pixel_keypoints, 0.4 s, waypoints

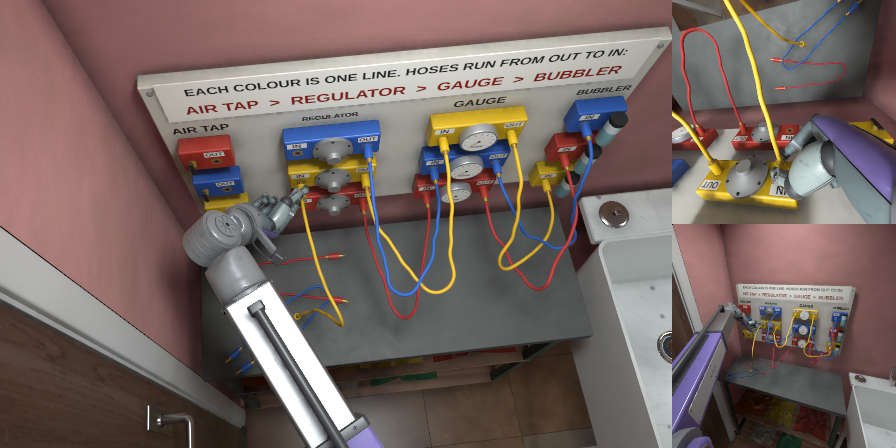R -62 -51 1047, 64 -64 42, -17 41 89, 0, tips 16 36 122, 17 58 121, 7 33 70, -8 29 64, -17 31 56. Base. Camera 1277, 0 -40 -92

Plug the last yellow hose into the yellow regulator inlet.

R417510501464440498463449503t504535480i507464480m500500500r500500499l500500501 B500500500
